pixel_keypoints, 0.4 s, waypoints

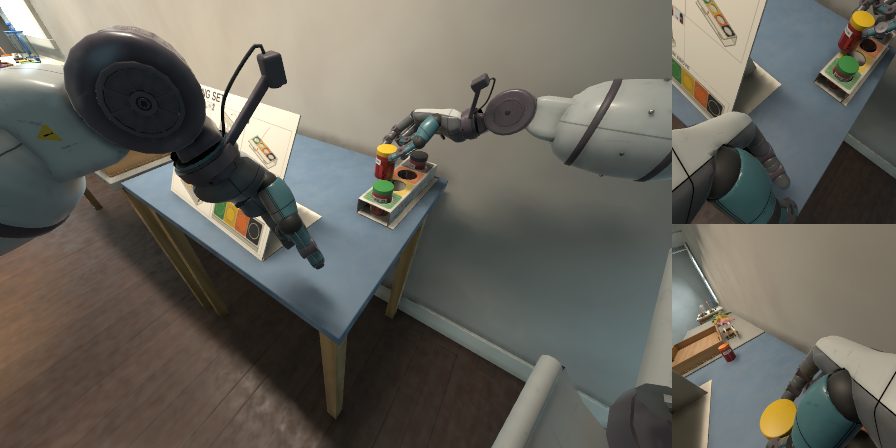R 137 -188 622, -79 53 31, -16 -67 72, 28, tips 21 23 153, 22 88 155, 9 56 79. L -36 42 361, 59 78 21, 23 8 -97, 4, tips 21 -41 153, 24 -76 155, 9 -55 93. Base. Head -40 42. Camera 414, 0 -74 -67

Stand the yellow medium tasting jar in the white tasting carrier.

R608345479567398482562389465t502522495i503479495m500500500 L422442502476545497474539509t500500500m500500499 B500500500
